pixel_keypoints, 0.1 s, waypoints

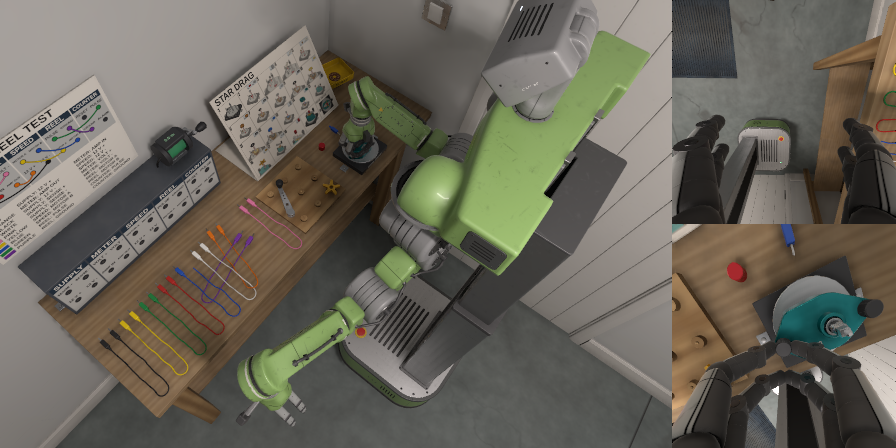R 63 -234 1515, -5 47 88, 88 -40 26, 12, tips 18 -14 146, 18 14 146, -18 6 143, -18 -5 143. L -146 392 1096, -5 46 89, -79 -57 25, 126, tips 18 74 147, 18 -74 147, -18 -74 147, -18 74 147. Base. Camera 1309, 4 -47 -88

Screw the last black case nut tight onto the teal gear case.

R518352499511388502518390496t500517493i500476489m500485492r500515492 L432739501413722501460783499 B501500500
